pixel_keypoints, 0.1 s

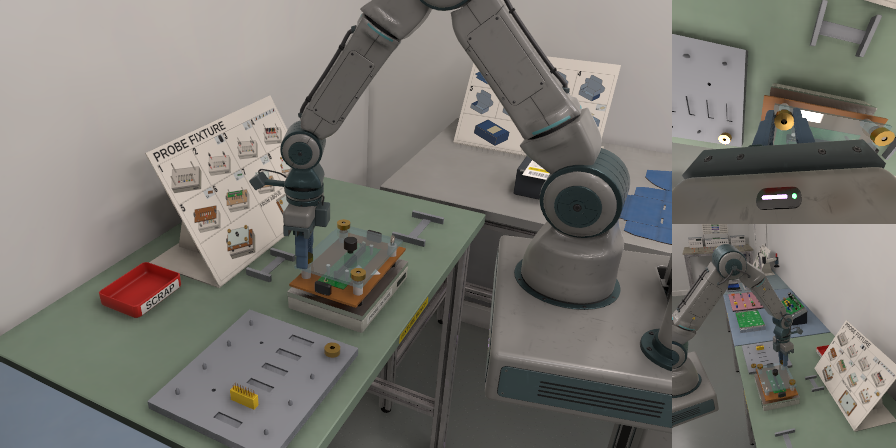R -59 62 1163, -2 88 48, 22 -47 86, 25. Base. Camera 725, 0 -88 -48

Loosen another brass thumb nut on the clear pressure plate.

R468460499473554501466539496
